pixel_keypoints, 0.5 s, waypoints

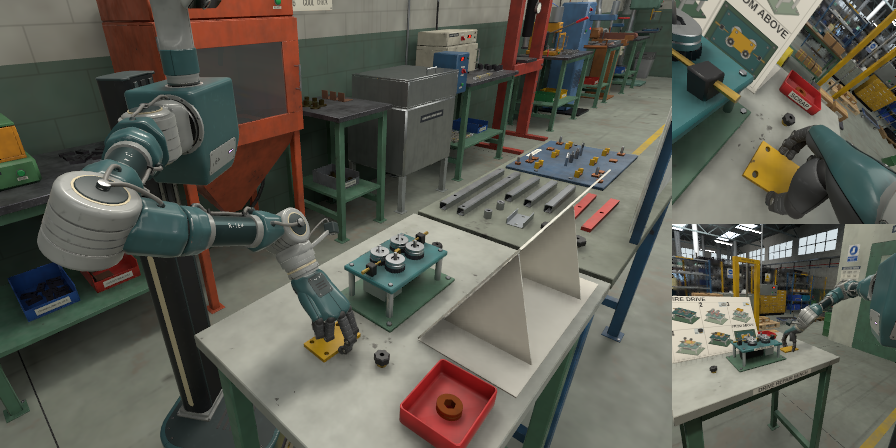R -5 214 782, 3 89 46, 70 31 -65, 53, tips 15 11 124, 23 80 125, 6 79 125, -10 40 63, -21 39 57. Base. Camera 566, -3 -89 -46

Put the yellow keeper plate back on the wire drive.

R494574486485642481507664493t501516499i499492499m500492499r500500496l500501496 B500500500
